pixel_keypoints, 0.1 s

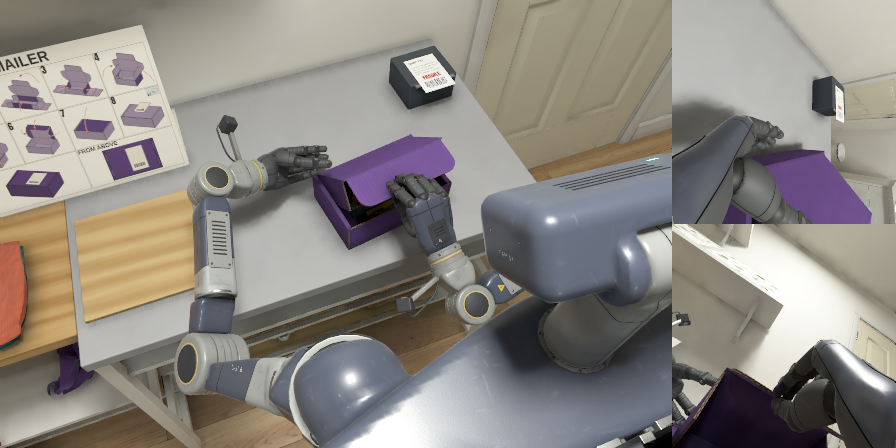R 102 -62 940, -45 -60 66, -11 -69 -71, 0, tips 15 38 124, 19 52 126, 3 52 124, -13 51 122, -27 51 109. L -24 -130 1047, 99 -7 8, 9 31 -94, 96, tips 15 12 123, 21 -106 124, 3 -106 126, -13 -107 121, -27 -103 103. Base. Camera 1715, -2 -56 -83

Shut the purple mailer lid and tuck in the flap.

R595508502557452502556440502t500521491i501486494m501493496r501497499l500500500 L426405500t500500500i500500500m500500500r500500500l500499500 B500500500
